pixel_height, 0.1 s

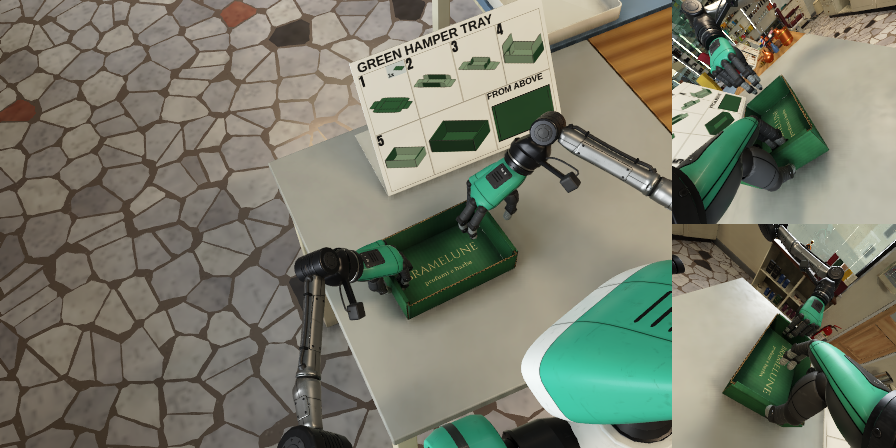R 142 1223 801, -6 100 -2, -90 -6 -43, 65, tips 15 6 125, 24 86 125, 6 87 125, -9 41 66, -21 39 60. L -45 1290 714, 13 99 9, -89 16 -43, 10, tips 15 -32 124, 24 -57 126, 6 -58 125, -10 -39 65, -22 -39 59. Base. Camera 1327, -10 83 55, 99 12 0

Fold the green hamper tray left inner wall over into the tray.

R499225074497500507481t500510500i500489500m500489500r500500500l500500500 L394285035500500500499t500500500i500500500m500501500r500500499l500500500 B500500500
